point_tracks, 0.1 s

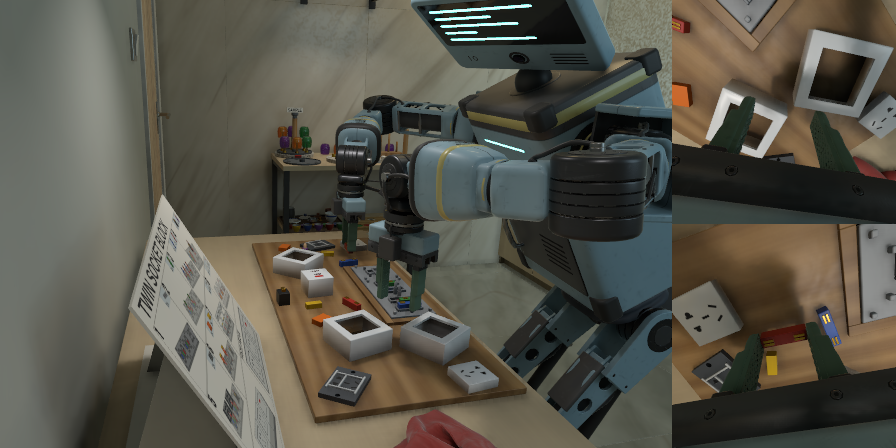R 32 47 1313, -3 96 28, 21 28 -94, 45. L 106 123 894, -4 96 27, 72 22 -66, 58. Base. Camera 460, 3 -96 -28
0: (349.8, 194.9, 1.280)
1: (344.9, 237.9, 1.344)
2: (351.1, 246.0, 1.283)
10: (402.7, 227.8, 0.861)
11: (416.6, 302.9, 0.868)
12: (379.8, 288.9, 0.920)
base: (0.000, 0.000, 0.000)

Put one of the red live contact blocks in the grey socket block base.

0: (354.6, 187.0, 1.250)
1: (352.1, 231.8, 1.311)
2: (352.8, 239.0, 1.255)
10: (400.8, 231.4, 0.848)
11: (413.3, 308.3, 0.853)
12: (379.2, 292.5, 0.909)
